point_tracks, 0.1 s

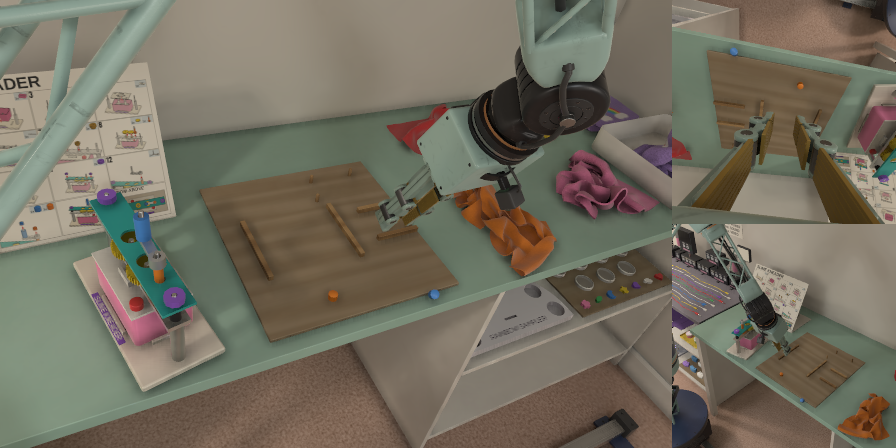R 99 -17 856, -39 39 83, -85 20 -49, 33. Base. Camera 780, 14 -74 -66
0: (442.2, 176.5, 0.756)
1: (412.3, 208.9, 0.869)
2: (385.3, 215.3, 0.843)
base: (0.000, 0.000, 0.000)

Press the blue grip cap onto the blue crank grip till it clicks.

0: (471.5, 206.7, 0.786)
1: (442.9, 227.0, 0.904)
2: (416.1, 233.9, 0.882)
